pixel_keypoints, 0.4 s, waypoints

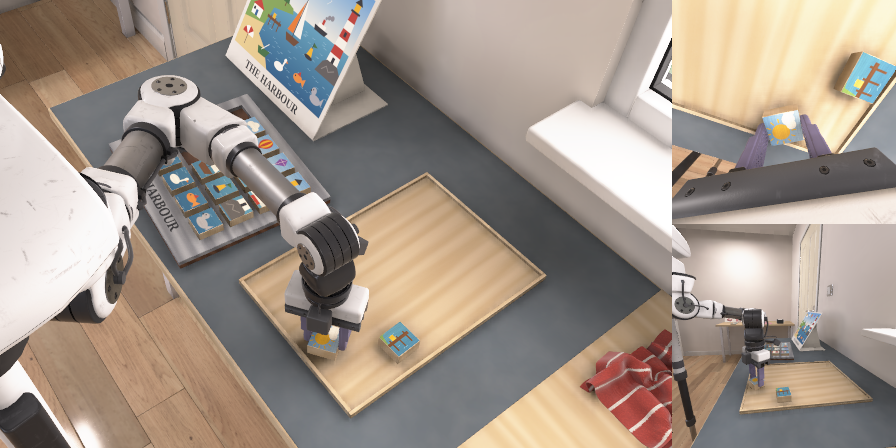R -15 170 1091, -2 65 76, 96 24 -18, 44. Base. Camera 982, 3 -64 -76

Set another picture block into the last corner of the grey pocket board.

R487565480470628482503644481
